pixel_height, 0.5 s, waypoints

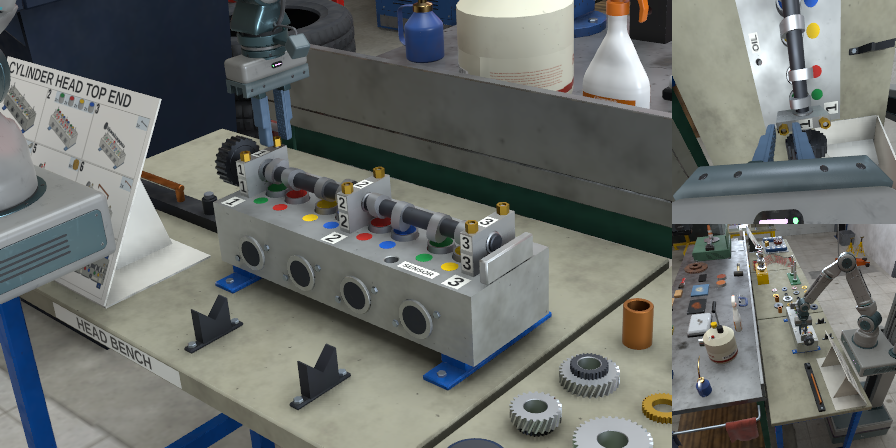R -134 522 1419, 1 100 0, -75 0 -66, 23. Base. Camera 712, -4 43 90, 100 9 0

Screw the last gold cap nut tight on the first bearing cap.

R274133190500372500500 B500500500
